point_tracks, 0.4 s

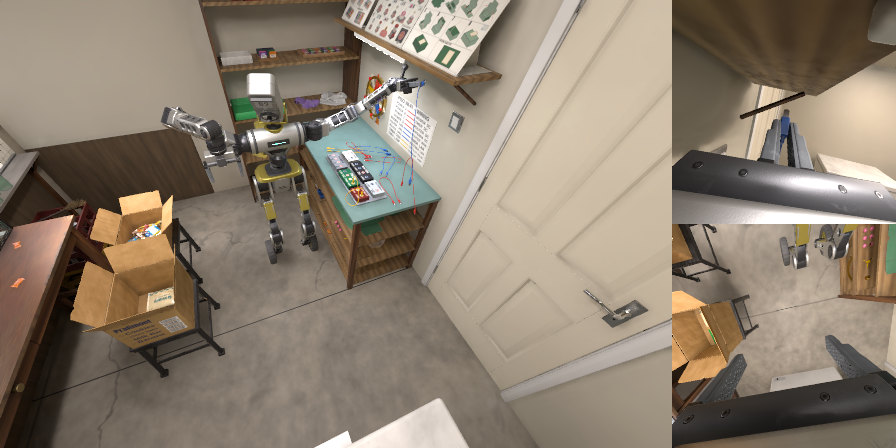R -466 -205 1114, -2 68 73, 92 -27 27, 110. L 431 -712 1320, 49 39 -78, -86 36 -36, 11. Base. Camera 1882, 2 -68 -73
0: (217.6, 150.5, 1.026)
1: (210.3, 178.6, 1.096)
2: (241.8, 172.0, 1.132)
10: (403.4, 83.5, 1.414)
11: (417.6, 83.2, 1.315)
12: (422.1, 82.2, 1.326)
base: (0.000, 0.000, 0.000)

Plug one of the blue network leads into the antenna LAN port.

0: (217.6, 150.5, 1.026)
1: (210.3, 178.6, 1.096)
2: (241.8, 171.9, 1.132)
10: (399.3, 79.5, 1.454)
11: (415.6, 78.4, 1.362)
12: (418.1, 77.6, 1.370)
